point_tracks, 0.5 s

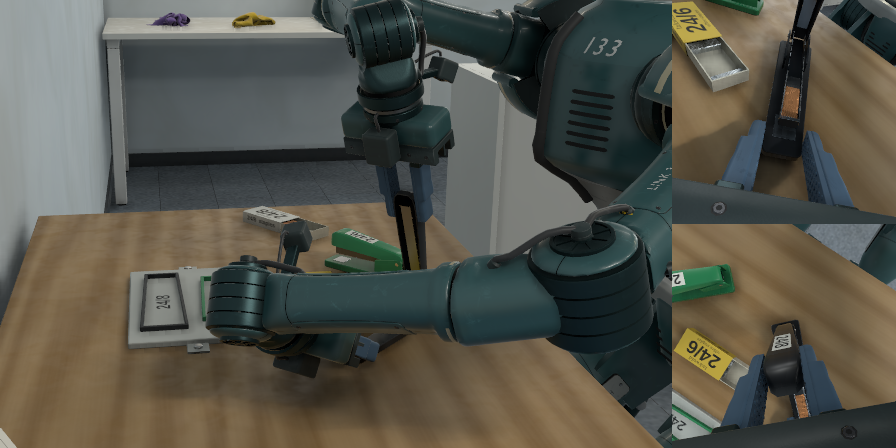R 82 -20 1093, 17 83 53, 83 16 -53, 28. L 16 129 1036, 47 28 84, 83 16 -53, 33. Base. Camera 445, 1 -96 -29
0: (392.7, 110.0, 1.030)
1: (389.6, 202.0, 1.106)
2: (427.0, 208.5, 1.081)
10: (293.0, 322.6, 0.936)
11: (371.5, 350.4, 1.022)
12: (329.5, 338.9, 1.050)
base: (0.000, 0.000, 0.000)

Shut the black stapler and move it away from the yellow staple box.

0: (367.6, 156.5, 1.003)
1: (356.4, 258.3, 1.061)
2: (391.5, 265.7, 1.037)
10: (293.8, 322.4, 0.936)
11: (366.7, 348.6, 1.026)
12: (335.0, 339.8, 1.047)
